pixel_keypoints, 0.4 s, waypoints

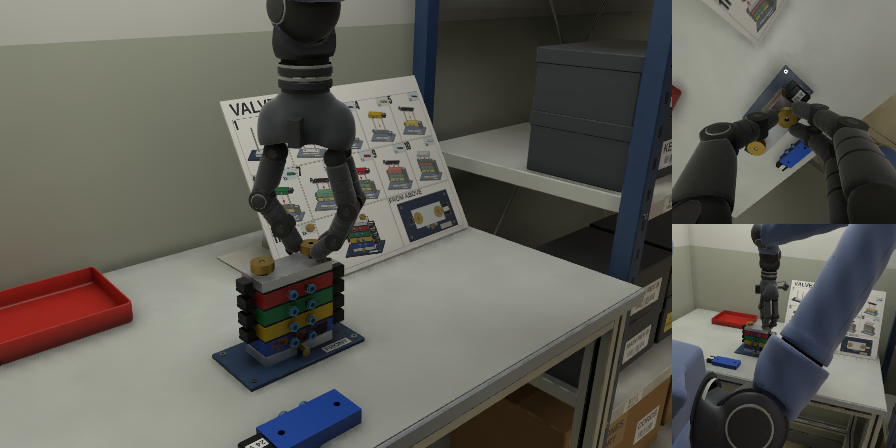R -34 17 754, 0 94 35, 98 8 -21, 13, tips 0 -18 176, 15 19 177, -15 17 178. Base. Camera 427, 0 -93 -36

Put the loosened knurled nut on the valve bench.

R470373497465523486479518509t500521490i500484494m500484494 B500500500
